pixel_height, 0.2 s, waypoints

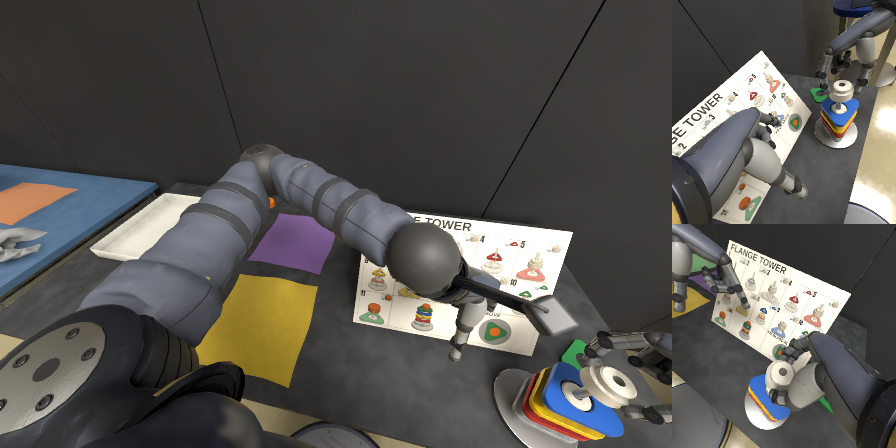R 394 381 87, -40 92 -2, -3 0 100, 42, tips 14 16 124, 23 73 125, 6 74 125, -10 43 55, -22 41 50. L 220 362 156, 21 94 -27, -77 0 -63, 72, tips 15 12 123, 15 -106 124, 6 -43 74, -10 -40 66, -21 -39 60. Base. Head 30 42. Camera 584, 0 67 74, 100 0 0

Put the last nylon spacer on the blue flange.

R608382198500500500485t501519497i499491498m500490497r500500500l500500500 L473326223500500500501t500500500i500500500m500500500r500500500l500500500
